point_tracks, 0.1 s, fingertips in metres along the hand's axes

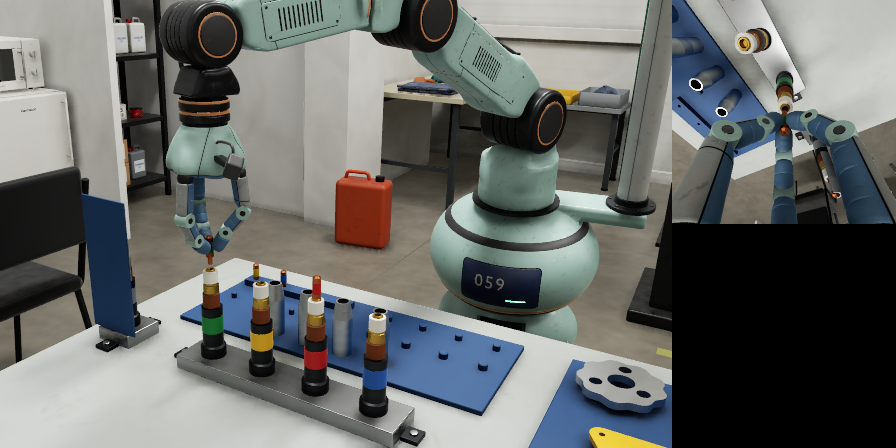R -159 21 837, -2 95 32, -100 -2 -1, 5, tips 0 -10 146, 9 6 146, -9 5 146. Base. Camera 469, 2 -95 -32
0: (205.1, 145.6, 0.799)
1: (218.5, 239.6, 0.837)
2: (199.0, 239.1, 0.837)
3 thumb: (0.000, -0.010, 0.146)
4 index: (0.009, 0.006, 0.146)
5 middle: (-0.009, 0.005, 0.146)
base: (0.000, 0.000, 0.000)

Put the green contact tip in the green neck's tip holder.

0: (205.1, 147.4, 0.799)
1: (216.7, 241.2, 0.837)
2: (200.9, 240.8, 0.837)
3 thumb: (0.000, 0.000, 0.141)
4 index: (-0.004, -0.003, 0.138)
5 middle: (0.005, -0.001, 0.138)
